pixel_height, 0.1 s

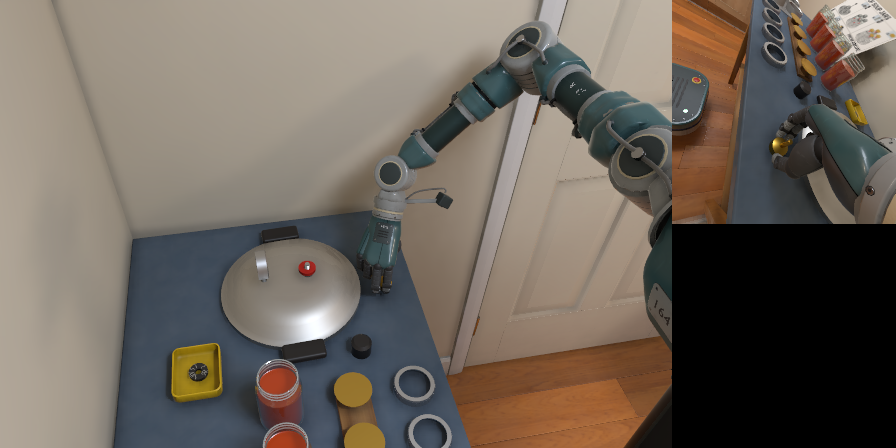R 100 928 779, -1 100 0, -28 0 -96, 22, tips 15 27 124, 24 65 125, 6 64 124, -10 40 64, -21 39 58. Base. Camera 944, 0 70 71, 100 0 0

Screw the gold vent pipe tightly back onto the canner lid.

R383279019500500500484t502518494i498490497m500494497r500500497l501500498 B500500500
